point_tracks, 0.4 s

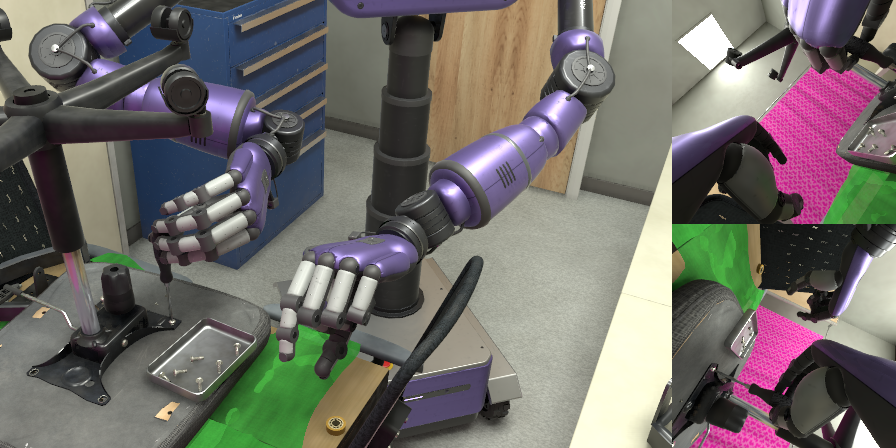R -290 32 1274, -87 40 -30, 46 42 -78, 26, tips 26 55 218, 38 106 219, 7 108 219, -21 102 213, -48 106 191. L -43 200 1134, -34 91 -24, 52 40 76, 45, tips 27 -33 218, 27 -132 220, 11 -76 130, -17 -70 116, -37 -68 104. Camera 1605, 2 -86 -52
0: (230.1, 213.9, 1.310)
1: (163.3, 235.9, 1.292)
2: (170.9, 247.5, 1.256)
3: (0.026, 0.055, 0.218)
4: (0.038, 0.106, 0.219)
5: (0.007, 0.108, 0.219)
6: (-0.021, 0.102, 0.213)
7: (-0.048, 0.106, 0.191)
10: (333.8, 281.0, 1.163)
11: (318.3, 358.7, 1.158)
12: (295.4, 347.6, 1.109)
13: (0.027, -0.033, 0.218)
14: (0.027, -0.132, 0.220)
15: (0.011, -0.076, 0.130)
16: (-0.017, -0.070, 0.116)
17: (-0.037, -0.068, 0.104)

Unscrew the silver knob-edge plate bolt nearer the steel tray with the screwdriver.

0: (230.5, 215.4, 1.311)
1: (165.0, 239.2, 1.287)
2: (170.2, 247.0, 1.263)
3: (0.028, 0.083, 0.210)
4: (0.035, 0.088, 0.213)
5: (0.008, 0.099, 0.215)
10: (333.8, 281.0, 1.163)
11: (318.3, 358.8, 1.158)
12: (295.4, 347.7, 1.109)
14: (0.026, -0.131, 0.220)
15: (0.011, -0.076, 0.129)
16: (-0.018, -0.071, 0.115)
